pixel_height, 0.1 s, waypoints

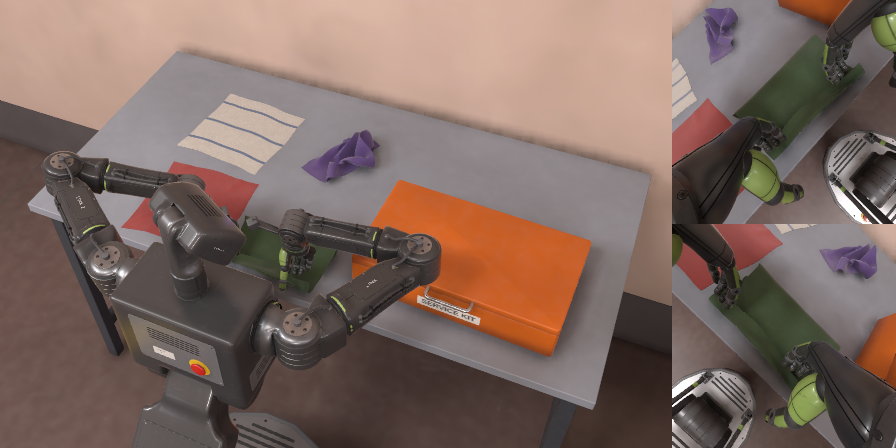R -155 1502 1188, -20 91 -36, 17 39 90, 69, tips 15 5 124, 21 89 125, 4 90 125, -13 87 122, -28 92 108. L -322 1503 1265, -12 91 -40, -63 -38 -68, 69, tips 15 -5 125, 21 -89 125, 4 -89 125, -13 -87 122, -27 -90 109. Base. Camera 1562, -2 74 67, 100 2 0

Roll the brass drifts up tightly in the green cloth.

R295261085508500496502t500499500i500501500m500501500r500503499l500500500 L228238084508500496503t500501500i500499500m500499500r500497500l500497499 B500500500
